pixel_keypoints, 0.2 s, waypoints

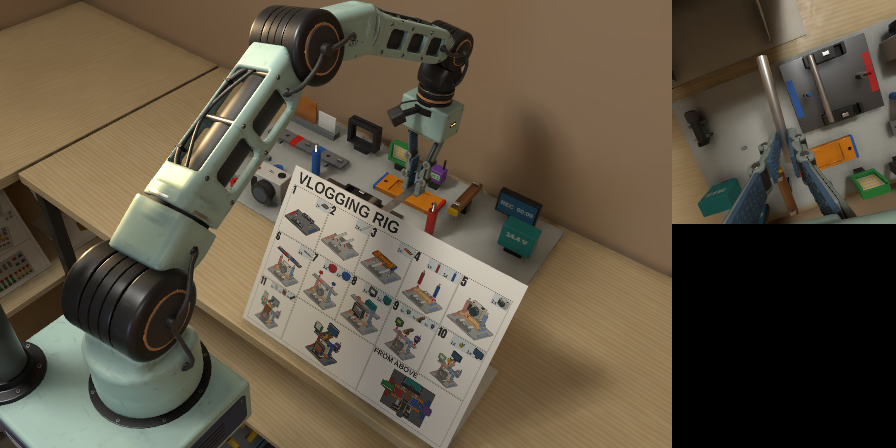R 153 -80 1204, -10 76 64, -74 -49 46, 13. Base. Camera 912, 5 -73 -69

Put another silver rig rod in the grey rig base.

R563340520557423521550417516 B500500500
